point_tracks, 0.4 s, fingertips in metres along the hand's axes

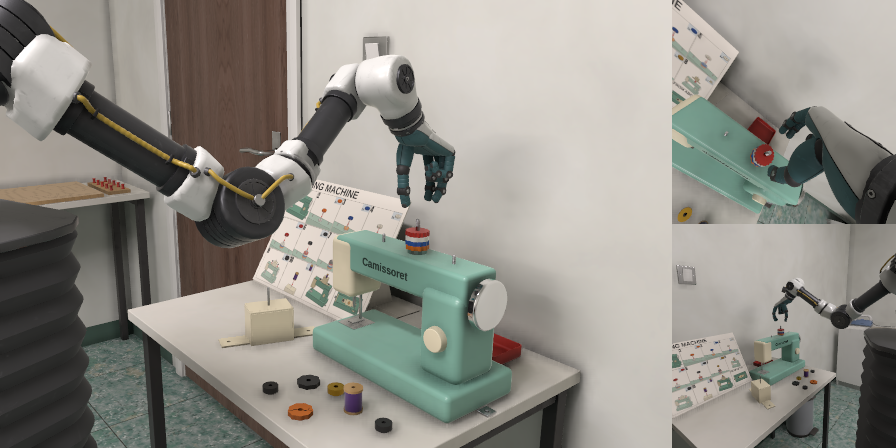R 143 -47 1108, 0 97 23, 73 -16 67, 54, tips 15 12 124, 23 81 126, 6 81 125, -10 40 66, -21 39 60. Base. Camera 559, 1 -97 -24
0: (420.5, 125.1, 1.080)
1: (404.3, 198.3, 1.083)
2: (431.9, 192.7, 1.133)
3 thumb: (0.015, 0.012, 0.124)
4 index: (0.023, 0.081, 0.126)
5 middle: (0.006, 0.081, 0.125)
6 ring: (-0.010, 0.040, 0.066)
7 little: (-0.021, 0.039, 0.060)
base: (0.000, 0.000, 0.000)

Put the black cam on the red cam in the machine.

0: (420.7, 124.0, 1.079)
1: (404.2, 197.4, 1.082)
2: (432.3, 191.8, 1.132)
3 thumb: (0.015, 0.009, 0.125)
4 index: (0.023, 0.085, 0.126)
5 middle: (0.006, 0.076, 0.124)
